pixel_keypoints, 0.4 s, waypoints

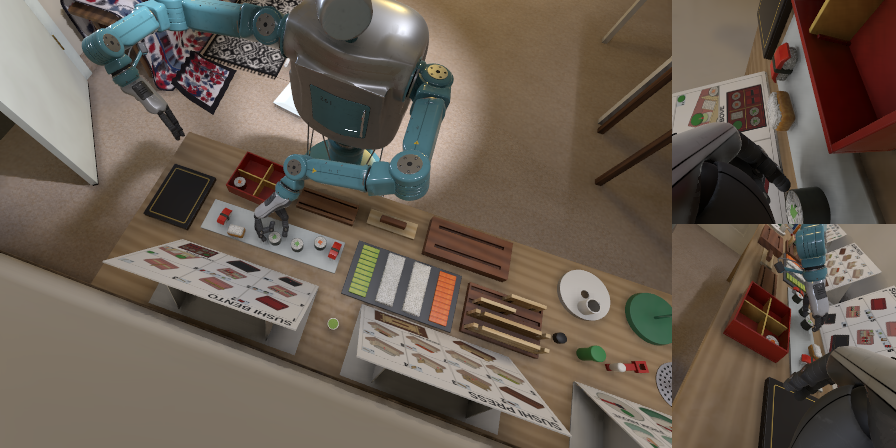R -489 -295 990, -7 38 92, 73 65 -22, 96, tips 15 -12 123, 21 106 124, 4 106 125. L -179 32 983, 9 85 52, 97 -20 15, 28, tips 15 -17 125, 15 -76 126, 6 -43 74. Base. Camera 969, 7 -38 -92

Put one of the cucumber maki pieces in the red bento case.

L429460500444514499431517501t500491500i500509500m500500499
